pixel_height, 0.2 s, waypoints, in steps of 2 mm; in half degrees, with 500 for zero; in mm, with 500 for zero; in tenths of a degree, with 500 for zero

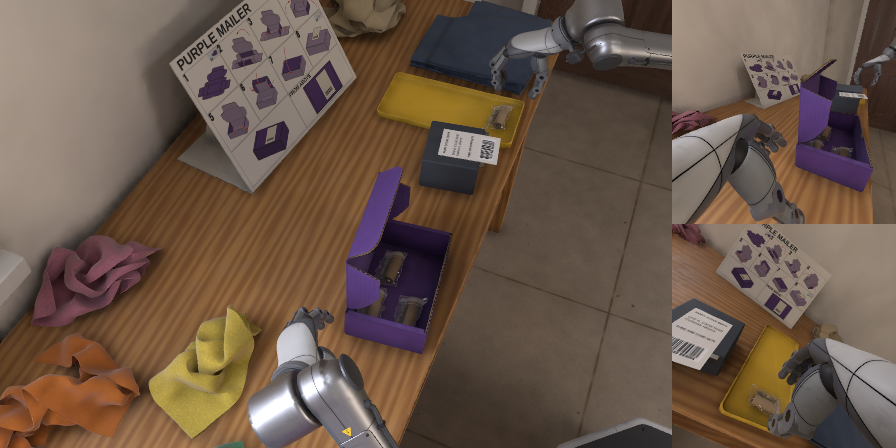R 364 941 1143, -1 100 0, -87 -1 50, 53, tips 13 16 134, 25 85 136, 6 85 135, -11 86 132. L -5 969 551, 48 81 33, 43 11 -90, 89, tips 10 2 134, 25 -103 135, 6 -104 135, -12 -104 131. Base. Camera 1832, -1 77 64, 100 1 0

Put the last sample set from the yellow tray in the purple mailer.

R517083445500501499501t500500500i500501500m500500500r500500500 L336349431500500500499t500499500i500500500m500500500r500500500 B501500500
